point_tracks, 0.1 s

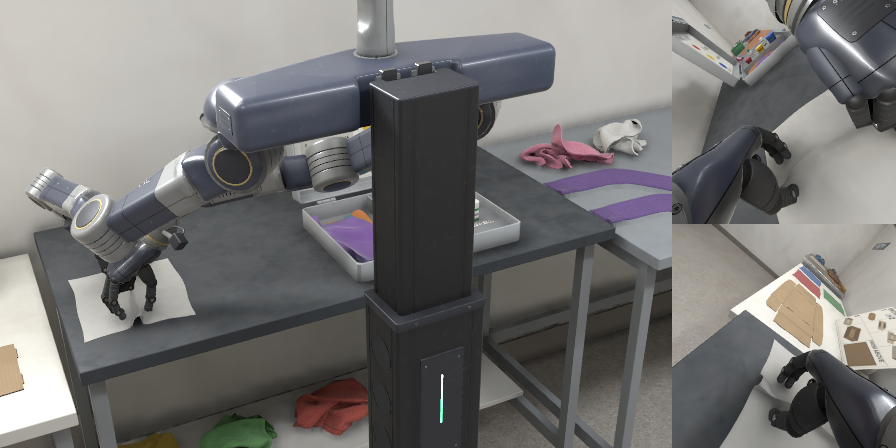R -393 164 1716, 3 89 45, -92 20 -33, 36, tips 15 21 125, 24 72 125, 6 73 125, -10 40 66, -21 39 59. L -449 98 1853, 4 89 45, -92 21 -32, 36, tips 15 -22 124, 24 -72 125, 6 -73 125, -10 -40 66, -22 -39 60. Base. Camera 924, -3 -89 -45
0: (125.2, 253.2, 1.663)
1: (147.8, 303.9, 1.726)
2: (119.0, 310.4, 1.707)
3: (0.015, 0.021, 0.125)
4: (0.024, 0.072, 0.125)
5: (0.006, 0.073, 0.125)
6: (-0.010, 0.040, 0.066)
7: (-0.021, 0.039, 0.059)
10: (112.9, 218.8, 1.799)
11: (108.6, 272.6, 1.844)
12: (135.1, 266.7, 1.862)
13: (0.015, -0.022, 0.124)
14: (0.024, -0.072, 0.125)
15: (0.006, -0.073, 0.125)
16: (-0.010, -0.040, 0.066)
17: (-0.022, -0.039, 0.060)
base: (0.000, 0.000, 0.000)

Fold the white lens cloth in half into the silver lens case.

0: (125.1, 254.6, 1.664)
1: (147.8, 305.2, 1.727)
2: (118.9, 311.8, 1.708)
4: (0.024, 0.073, 0.125)
6: (-0.010, 0.040, 0.067)
10: (113.0, 219.7, 1.800)
11: (108.7, 273.5, 1.845)
12: (135.1, 267.5, 1.863)
13: (0.015, -0.021, 0.124)
17: (-0.021, -0.039, 0.059)
base: (0.000, 0.000, -0.001)
